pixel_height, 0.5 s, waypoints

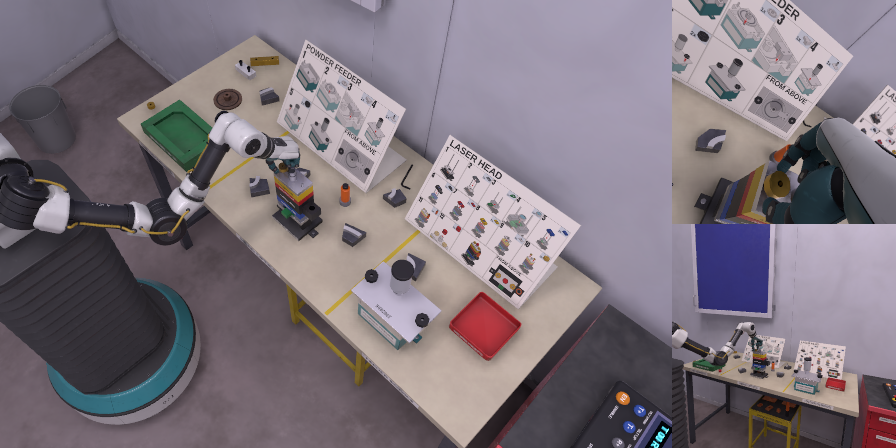R -147 1277 1031, 0 100 0, 80 0 60, 17, tips 16 24 124, 17 67 125, 6 45 70, -10 42 62, -21 40 56. Base. Camera 1503, 0 84 55, 100 0 0

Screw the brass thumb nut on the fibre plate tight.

R283165227500500500483t491517499i509484498m500500500l500500500 B500500500
